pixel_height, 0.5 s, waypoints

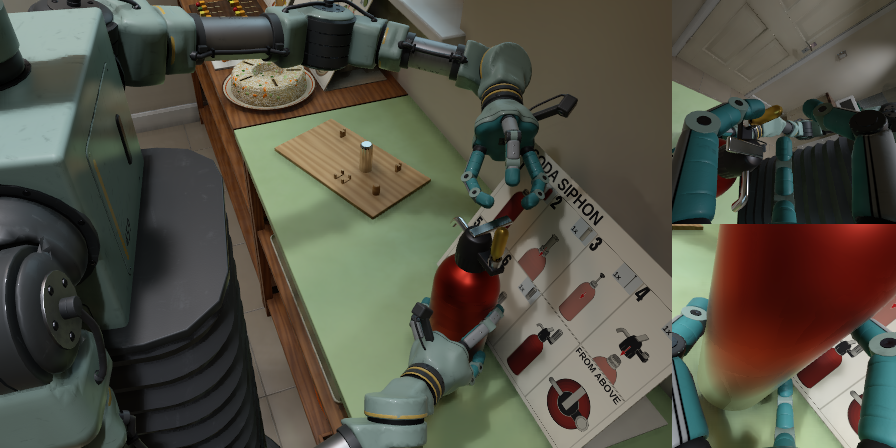R 209 750 554, 57 24 78, 81 0 -59, 110, tips 0 -77 146, 48 30 148, -47 29 148. L 226 494 583, -11 19 -98, -10 -98 -18, 42, tips 0 29 147, 25 -15 147, -25 -15 146. Base. Camera 850, 0 69 73, 100 0 0

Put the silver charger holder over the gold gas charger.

R468326101500500499485t499522504i501486500m502486499 L518164349567491455501i500500500m500500500 B500500500
